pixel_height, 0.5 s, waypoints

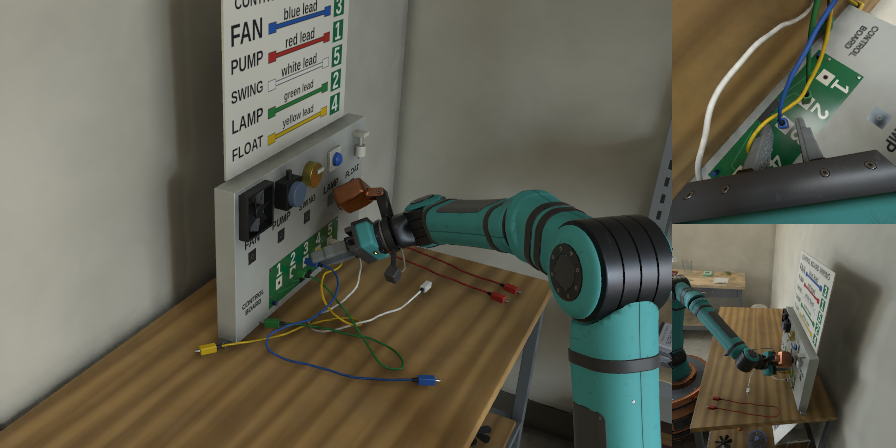R 3 713 1336, -89 44 8, -37 -61 -70, 32. Base. Camera 778, 2 43 90, 100 -4 0

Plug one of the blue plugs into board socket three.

R350252095493515485500 B500500500
